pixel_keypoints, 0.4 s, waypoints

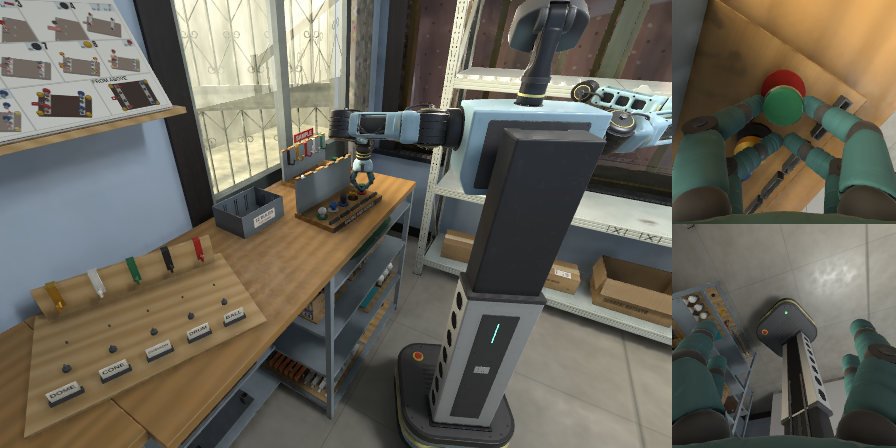R 821 -250 1199, -1 86 52, 67 39 -63, 112, tips 19 -66 131, 19 66 131, -19 66 131, -19 -66 131. L 114 -163 1452, 0 85 52, 99 7 -11, 28, tips 19 22 131, 19 -23 131, -19 -8 127, -19 8 127. Base. Camera 676, 0 -86 -52

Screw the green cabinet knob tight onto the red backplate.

R735347500703390500743404500i500500500m500500500r500500500 L522403508523444500519440514t500489497i500519493m500502499r500497499 B500500500
